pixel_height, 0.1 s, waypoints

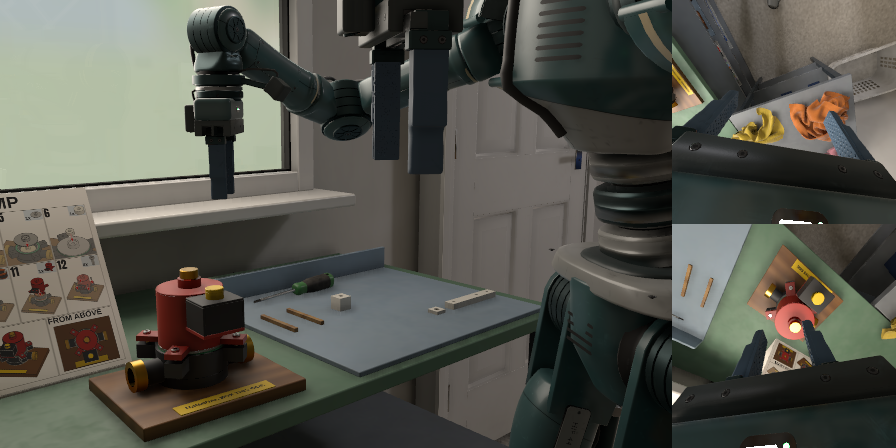R -156 107 909, 1 100 1, -2 1 -100, 46. L 47 28 467, 0 100 0, 13 0 -99, 110. Base. Camera 393, 0 17 99, 100 0 0

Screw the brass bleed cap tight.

done
